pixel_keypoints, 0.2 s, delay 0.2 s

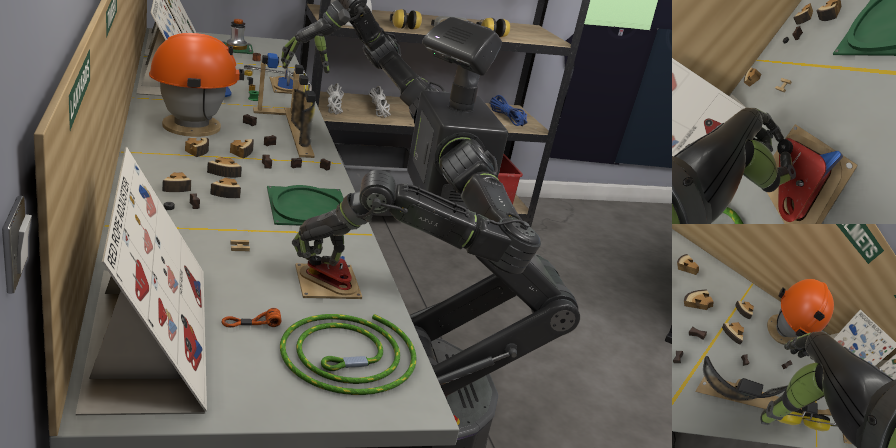R -84 -443 2189, -13 89 43, -99 -11 -5, 96, tips 15 -12 123, 21 106 124, 4 106 125, -13 107 122, -28 104 102. L -40 81 1592, -12 88 45, 95 23 -20, 9, tips 17 -32 106, 17 -66 108, 7 -45 63, -10 -43 56, -22 -42 51. Base. Camera 1659, 12 -89 -44

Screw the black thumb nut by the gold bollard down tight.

R474200500t500500500 L485478499482560498475554501t502480489i504520488m500500500r500500500l500500500 B500500500
